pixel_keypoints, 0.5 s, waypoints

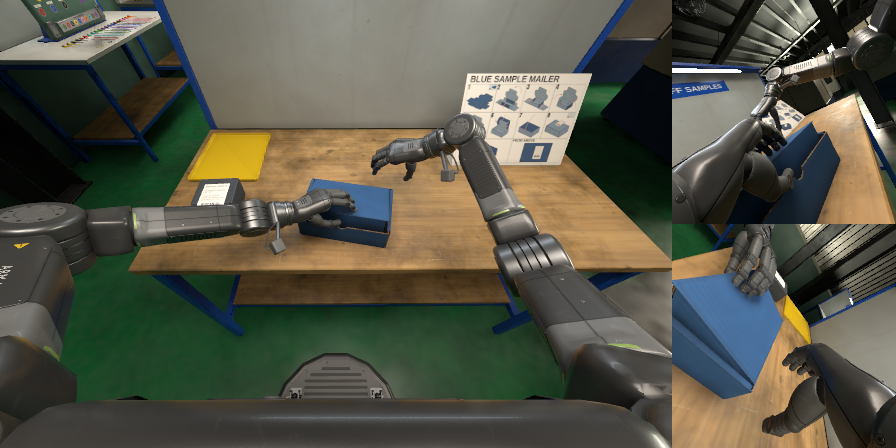R 163 -150 702, -10 33 94, -97 -23 -3, 82, tips 15 -2 124, 21 95 125, 4 95 125, -13 95 122, -27 96 106. L 15 -14 620, 66 32 68, -64 71 29, 39, tips 13 -32 120, 21 -86 125, 4 -86 126, -12 -83 122, -27 -86 109. Base. Head 0 52. Camera 1427, 0 -61 -79

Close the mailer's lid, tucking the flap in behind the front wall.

R569387510572431508536418508t500500500i500500500m500499500r500500500l500500500 L473463508494509516518470498t509550499i500508500m500508500r500502500l500503500 B500500499
